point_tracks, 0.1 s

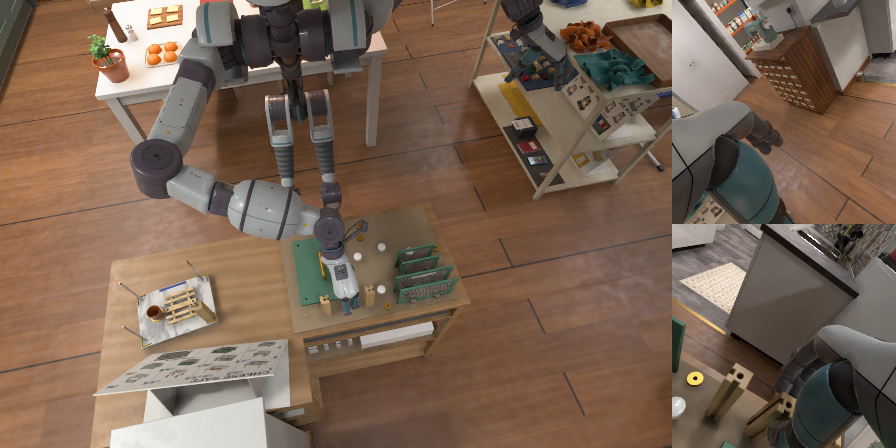R 33 212 1142, 4 52 85, 20 83 -52, 35, tips 21 30 153, 34 86 155, 9 86 154. L 604 -436 1171, 5 51 86, -96 -21 18, 119, tips 22 14 152, 30 -130 154, 6 -130 154. Base. Camera 1210, -4 -52 -86
0: (345.6, 278.4, 1.040)
1: (344.3, 286.0, 1.157)
2: (348.3, 303.1, 1.128)
3: (0.021, 0.030, 0.153)
4: (0.034, 0.086, 0.155)
5: (0.009, 0.086, 0.154)
10: (550.1, 44.0, 1.069)
11: (509.4, 76.7, 1.184)
12: (557.5, 83.1, 1.159)
13: (0.022, 0.014, 0.152)
14: (0.030, -0.130, 0.154)
15: (0.006, -0.130, 0.154)
base: (0.000, 0.000, 0.000)

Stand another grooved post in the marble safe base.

0: (345.5, 278.4, 1.040)
1: (344.5, 287.3, 1.154)
2: (347.9, 301.8, 1.130)
3: (0.021, 0.035, 0.153)
4: (0.034, 0.081, 0.155)
5: (0.009, 0.081, 0.154)
10: (550.2, 43.9, 1.068)
11: (509.5, 76.7, 1.184)
12: (557.6, 83.1, 1.159)
